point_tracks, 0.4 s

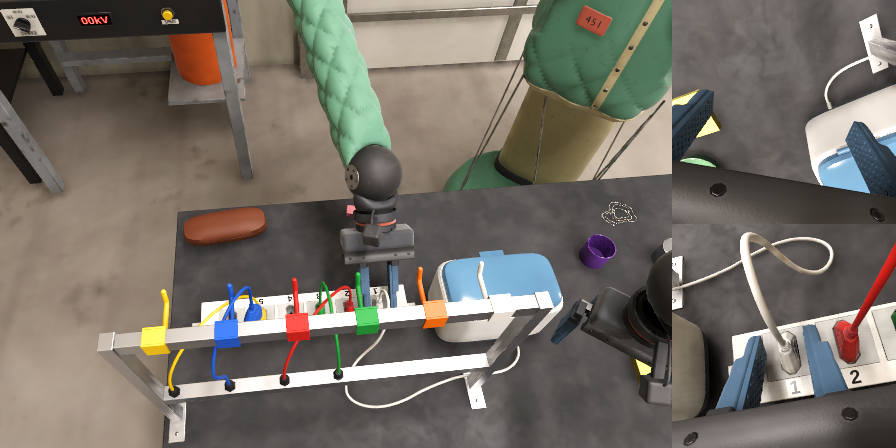R 71 125 844, 6 97 22, -99 8 -8, 32. L 356 179 691, -2 54 84, -84 -46 28, 110. Camera 836, 2 -54 -84
0: (375.1, 228.4, 0.817)
1: (394.2, 298.4, 0.846)
2: (362.9, 301.4, 0.842)
10: (649.5, 322.7, 0.591)
11: (555.0, 331.8, 0.709)
12: (651.1, 383.5, 0.673)

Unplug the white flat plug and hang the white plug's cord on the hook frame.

0: (375.3, 229.5, 0.818)
1: (384.6, 300.5, 0.845)
2: (372.5, 301.6, 0.843)
10: (650.3, 322.0, 0.590)
11: (555.6, 331.4, 0.709)
12: (651.8, 383.1, 0.673)
